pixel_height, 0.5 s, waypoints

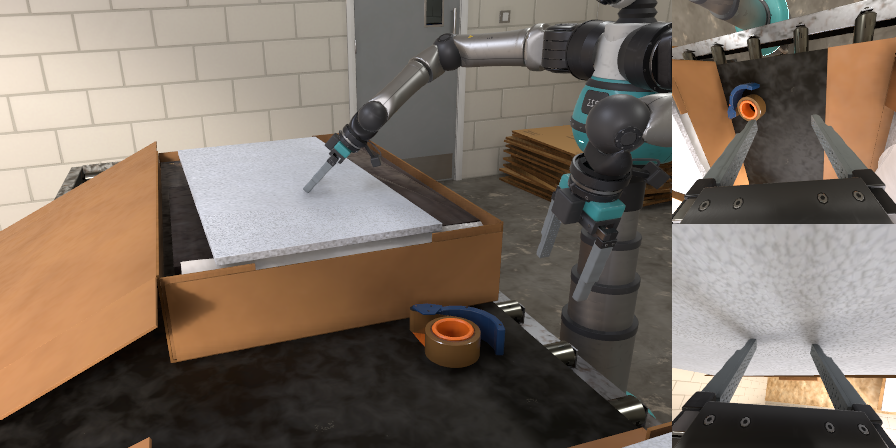R -76 426 1411, -67 73 14, -21 0 -98, 80. L 303 364 735, -8 95 29, 27 30 -92, 80. Camera 647, -1 36 93, 100 4 0

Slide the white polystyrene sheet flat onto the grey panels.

R319160278498495479501 L561269283
